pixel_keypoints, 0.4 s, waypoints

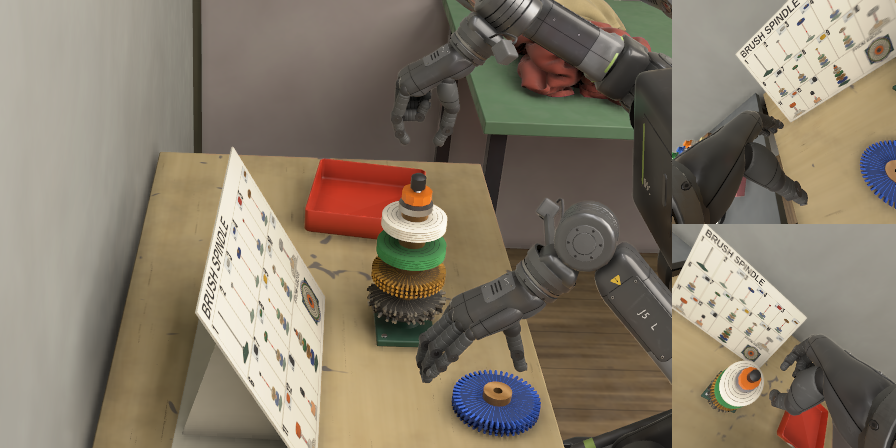R 121 -126 1610, -6 85 52, -100 -2 -7, 21, tips 16 20 124, 16 69 124, 6 44 73, -10 41 65, -21 39 59. L 168 170 1373, -6 85 52, 100 2 7, 96, tips 15 12 123, 21 -106 124, 4 -106 125, -13 -107 122, -28 -104 102. Base. Camera 1027, 6 -86 -51

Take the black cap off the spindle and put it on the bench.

R591262499589377499575378498t501519496i502484496m500500499r500500499l500500498 L647584500 B500500500
